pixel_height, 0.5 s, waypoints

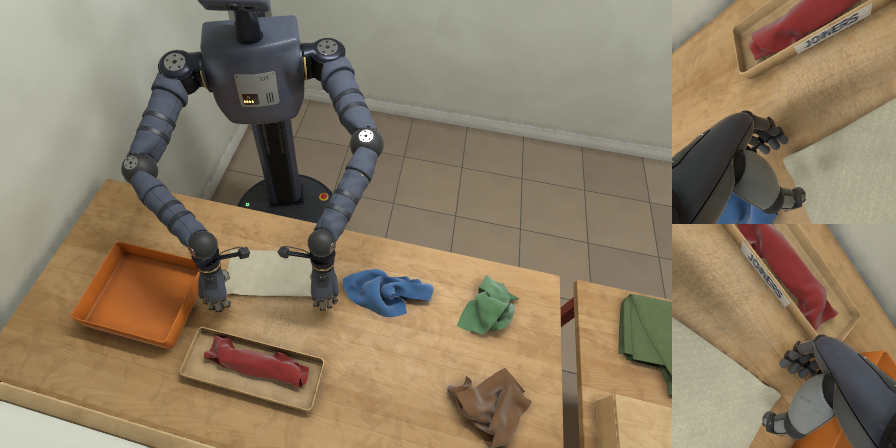R -339 1167 505, -1 94 34, 2 34 -94, 60, tips 15 9 124, 21 84 126, 4 84 125, -13 85 121, -28 87 109. L -63 1166 507, -1 94 34, -1 -34 94, 60, tips 15 -9 124, 21 -84 125, 4 -84 126, -12 -85 122, -28 -87 109. Base. Camera 1219, -1 85 53, 100 1 0

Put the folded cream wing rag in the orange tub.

R224287068499500500501t500500500i500500500m500500500r500500500l500500500 L318286070499500500501t500500500i500500501m500500500r500500500l500500500 B500500499
